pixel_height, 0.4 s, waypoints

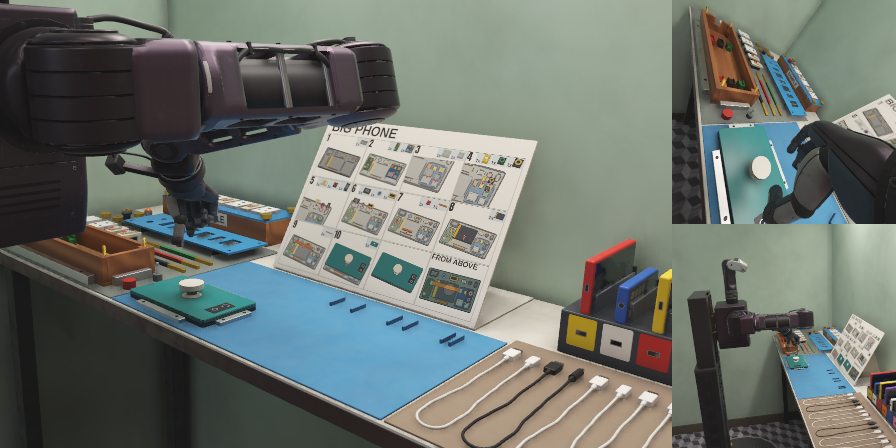R -215 282 999, 0 100 1, 8 -1 100, 29, tips 13 11 90, 13 68 92, 6 37 62, -8 34 56, -18 33 50. Base. Camera 387, 1 24 97, 100 -3 0

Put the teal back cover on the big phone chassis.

R181232124500500500501t500500500i499500500m500500500r500500500l500500500 B500500500
